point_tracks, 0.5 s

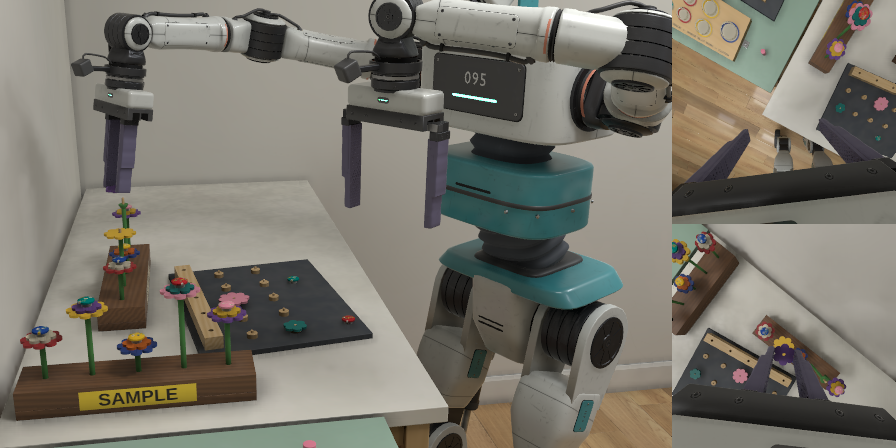R -382 -71 1428, -13 97 20, -65 -24 72, 36. L 76 -22 1131, -1 95 30, -75 -21 63, 128. Camera 602, 1 -95 -30
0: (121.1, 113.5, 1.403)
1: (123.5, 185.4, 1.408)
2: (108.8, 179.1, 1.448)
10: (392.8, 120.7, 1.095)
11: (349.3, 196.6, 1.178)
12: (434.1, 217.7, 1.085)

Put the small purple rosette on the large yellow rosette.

0: (123.6, 148.5, 1.422)
1: (124.6, 218.8, 1.429)
2: (112.6, 212.8, 1.462)
10: (392.7, 120.7, 1.095)
11: (349.2, 196.6, 1.178)
12: (434.0, 217.7, 1.085)
